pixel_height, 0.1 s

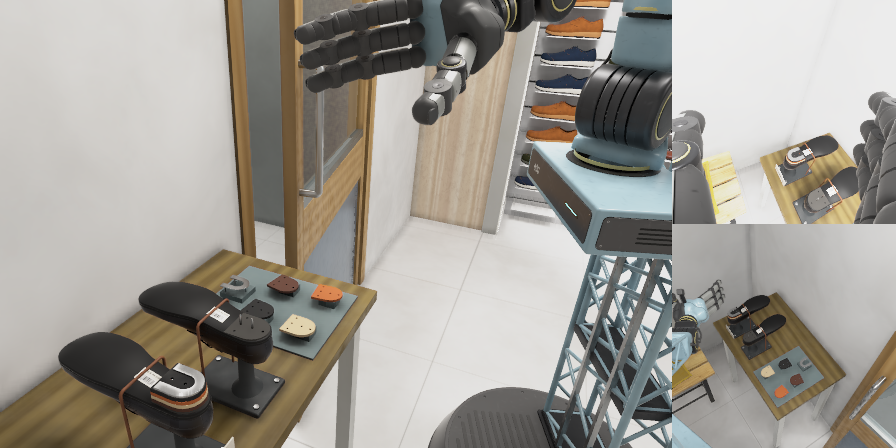R 36 89 521, -77 33 -55, -61 -12 78, 152, tips 0 -92 176, 30 90 178, 0 90 178, -30 90 178. Camera 648, 1 45 89, 100 -3 0

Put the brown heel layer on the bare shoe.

Rt500497498i500498500m500498500r500498500
